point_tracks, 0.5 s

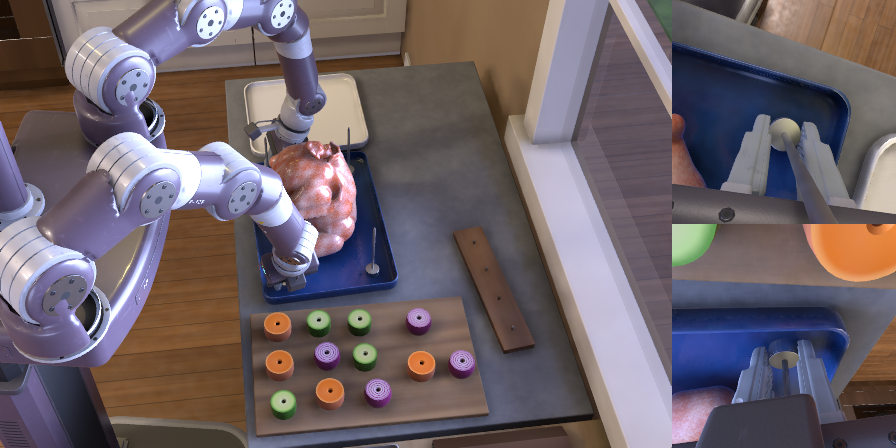R -96 105 1715, -13 33 93, -93 28 -23, 25. L -138 -99 1894, -36 68 64, -26 -73 63, 25. Base. Camera 2195, 0 -65 -76
0: (289.5, 259.3, 1.603)
1: (295.5, 274.6, 1.720)
2: (273.2, 281.5, 1.709)
10: (288.0, 133.4, 1.817)
11: (267.2, 168.4, 1.908)
12: (271.7, 183.4, 1.880)
base: (0.000, 0.000, 0.000)

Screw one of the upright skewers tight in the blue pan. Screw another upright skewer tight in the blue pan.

0: (289.8, 259.1, 1.603)
1: (299.2, 273.3, 1.722)
2: (269.5, 282.7, 1.708)
10: (288.3, 133.8, 1.816)
11: (268.8, 172.9, 1.900)
12: (270.8, 179.6, 1.887)
base: (0.000, 0.000, -0.001)
